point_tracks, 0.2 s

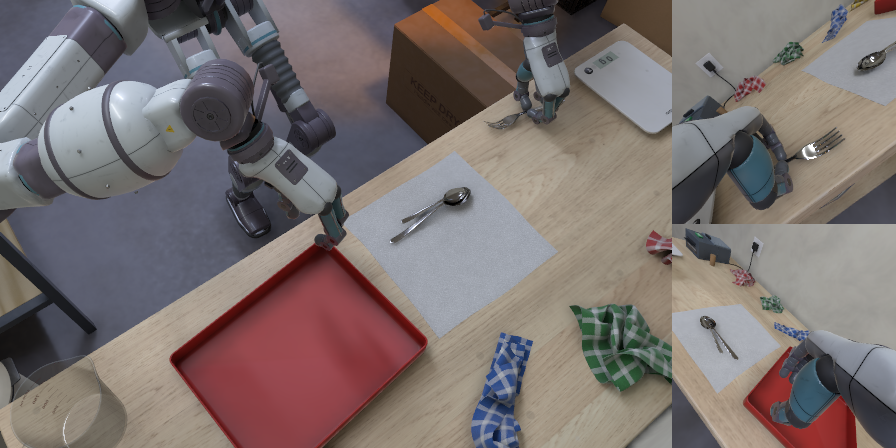R -41 -6 910, 0 50 87, 82 49 -29, 44, tips 22 26 153, 30 90 155, 6 90 154. L 403 -230 1212, 0 50 86, -50 -75 44, 0, tips 24 -46 133, 28 -67 134, 9 -56 79. Base. Camera 1790, 0 -50 -87
0: (304.8, 175.1, 0.806)
1: (292.1, 209.3, 0.919)
2: (325.4, 229.2, 0.901)
3: (0.022, 0.026, 0.153)
4: (0.030, 0.090, 0.155)
5: (0.006, 0.090, 0.154)
10: (546.9, 69.9, 1.108)
11: (526.0, 108.9, 1.216)
12: (532.2, 115.3, 1.207)
13: (0.024, -0.046, 0.133)
14: (0.028, -0.067, 0.134)
15: (0.009, -0.056, 0.079)
base: (0.000, 0.000, 0.000)

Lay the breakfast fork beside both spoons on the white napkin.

0: (304.7, 175.1, 0.806)
1: (292.0, 209.2, 0.919)
2: (325.4, 229.2, 0.901)
10: (548.4, 66.5, 1.100)
11: (527.2, 106.0, 1.208)
12: (533.5, 112.4, 1.200)
13: (0.024, -0.049, 0.131)
14: (0.028, -0.065, 0.134)
15: (0.009, -0.055, 0.080)
